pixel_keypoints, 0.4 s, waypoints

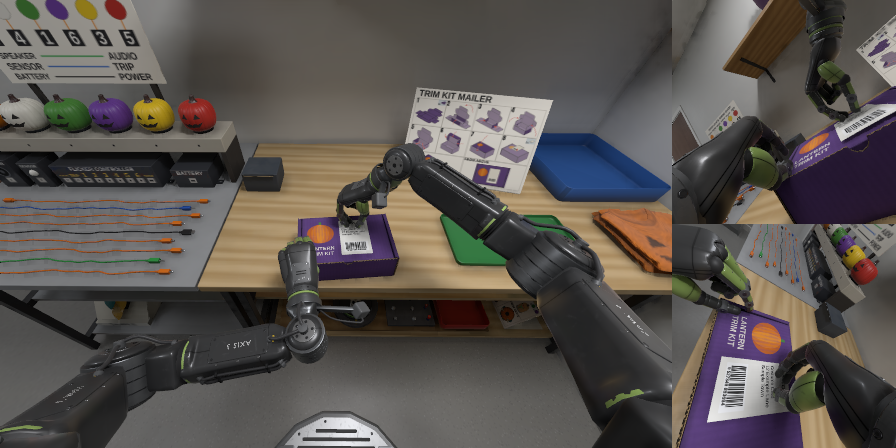R 45 -4 672, 6 70 72, -92 -25 32, 11, tips 15 34 125, 24 62 126, 6 60 126, -10 40 66, -22 39 59. L -72 63 611, -13 -13 98, 12 98 15, 0, tips 15 -40 122, 15 -63 125, 7 -43 74, -10 -41 66, -21 -39 59. Base. Head 0 46. Camera 574, 0 -69 -72

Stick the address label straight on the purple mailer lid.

R519466457528524457512517462t500501500i501506501m500501500r500500500l500500499 L470562517471555517468526511t500532504i500500500m500500500r500500499l500500500 B500500500 E500500
